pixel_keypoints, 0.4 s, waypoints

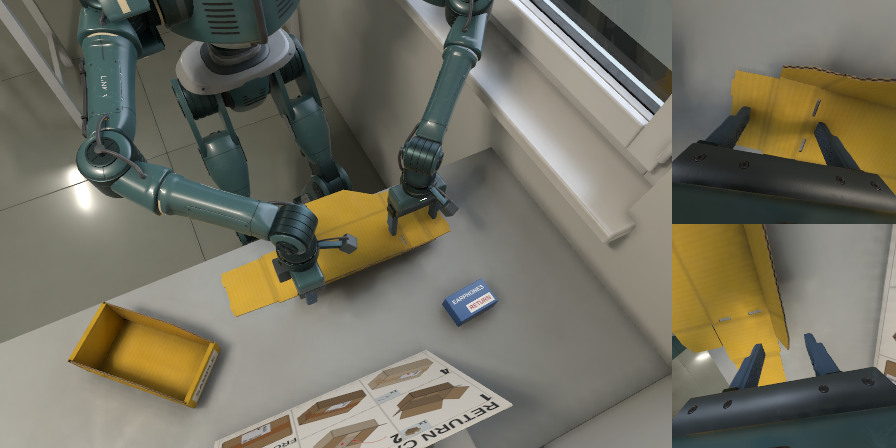R -58 113 878, 2 50 86, 40 79 -47, 56. L 170 -7 1030, 5 57 82, -91 37 -20, 90. Base. Camera 907, -1 -50 -87

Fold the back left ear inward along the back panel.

R463552541466587521470600551 L580448513554511511595487512 B500500500
